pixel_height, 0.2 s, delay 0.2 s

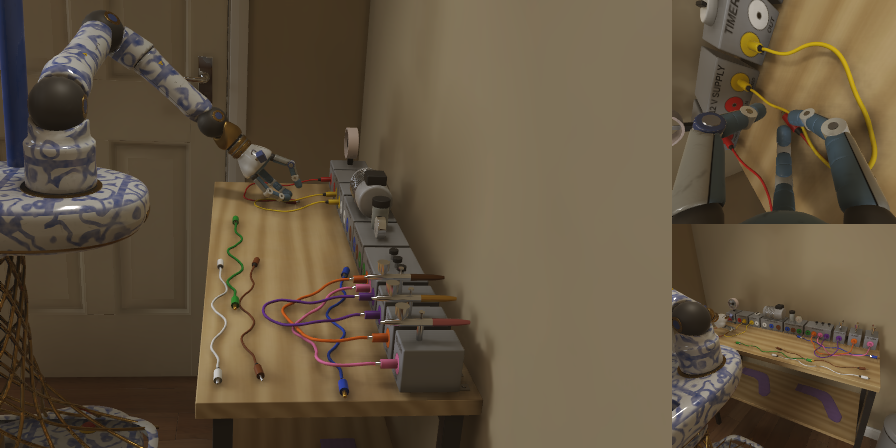R -80 628 1882, 76 65 -6, -65 76 4, 23, tips 0 -32 147, 12 7 147, -11 6 147. Base. Camera 660, 2 35 94, 100 -6 0

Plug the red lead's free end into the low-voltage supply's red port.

R287192024501490500501t500500499i500501500m500500500 B500500500
